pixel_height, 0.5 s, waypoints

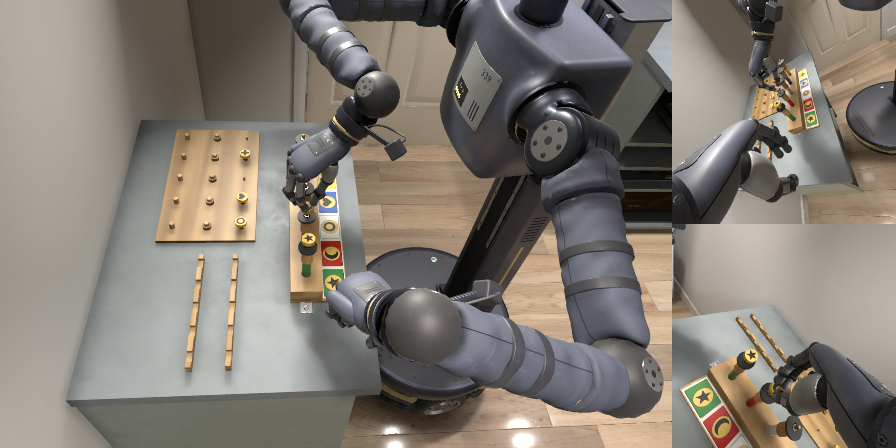R 5 669 597, -7 100 -4, -89 -8 -46, 5, tips 15 37 125, 24 57 125, 6 56 125, -10 40 66, -21 39 60. L 90 625 331, 0 100 0, 41 0 -91, 31, tips 15 -24 124, 24 -70 125, 6 -70 125, -10 -40 66, -21 -39 60. Base. Camera 829, 6 77 63, 100 -8 0

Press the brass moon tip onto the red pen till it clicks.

R308204147500500500501t500500499i500499499m500500500r500500499l501500499 L364325204500500500499t501500500i500500500m500500500r500500499l501499499 B500500500
